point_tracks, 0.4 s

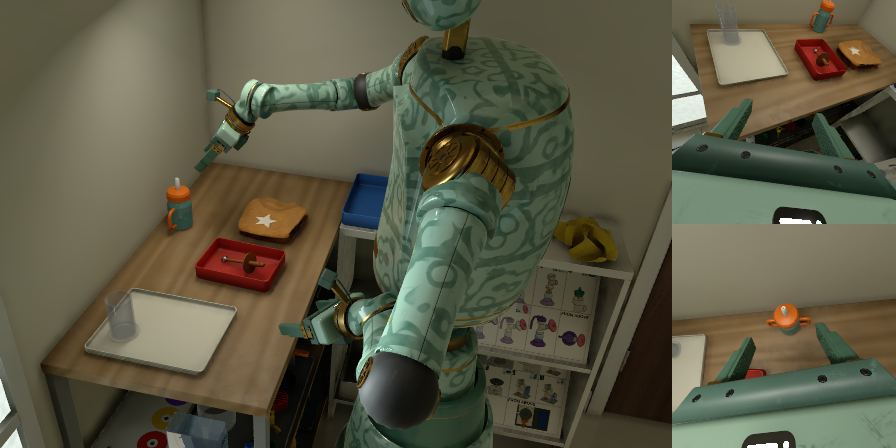R -318 -162 1551, -68 60 42, 7 -53 85, 85. L -58 173 1183, -64 10 76, 69 -36 63, 85. Base. Camera 909, 5 -84 -53
0: (234.6, 123.7, 1.500)
1: (198.9, 166.2, 1.506)
2: (209.3, 147.3, 1.595)
10: (346.1, 316.9, 1.092)
11: (323.2, 303.9, 1.216)
12: (282.7, 329.3, 1.150)
base: (0.000, 0.000, 0.000)

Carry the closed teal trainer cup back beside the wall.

done
